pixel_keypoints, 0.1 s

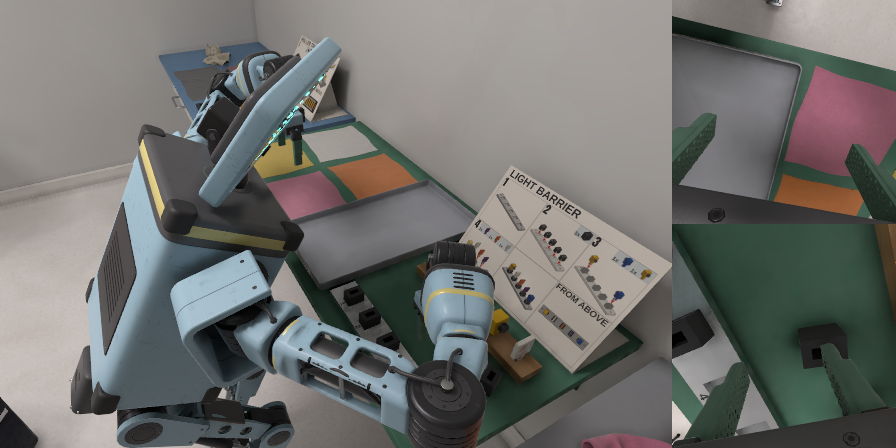R 218 233 915, -1 79 61, 96 -17 23, 62. L -125 -197 1130, 1 78 62, -45 -55 71, 110. Base. Camera 830, 0 -78 -62

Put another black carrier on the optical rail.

R620606506593669507627657504 L449326500 B500500500
